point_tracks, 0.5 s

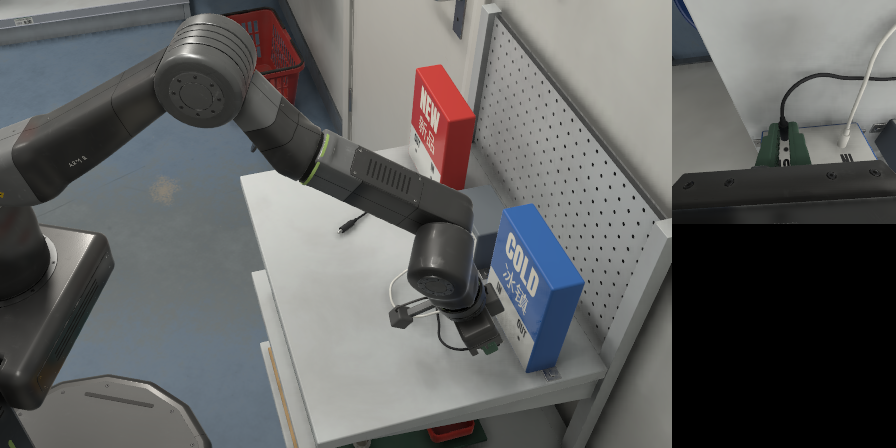R 223 173 1142, 40 55 73, -25 -70 67, 10. Base. Camera 1790, 0 -70 -72
0: (462.6, 300.9, 1.055)
1: (489.6, 348.2, 1.132)
2: (481.7, 331.9, 1.152)
base: (0.000, 0.000, 0.000)

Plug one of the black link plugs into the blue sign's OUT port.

0: (467.5, 301.0, 1.056)
1: (492.7, 344.9, 1.137)
2: (487.1, 334.2, 1.151)
